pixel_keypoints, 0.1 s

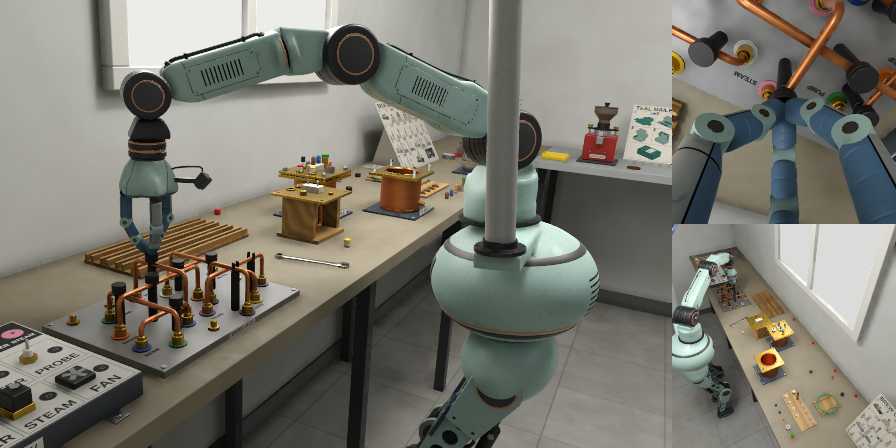R -316 34 1017, -5 96 29, -47 23 -85, 0, tips 0 -7 148, 6 4 148, -7 4 148. Base. Camera 1306, 5 -96 -28

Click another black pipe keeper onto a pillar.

R313434503t500506497i493495496m505497497 B500500500
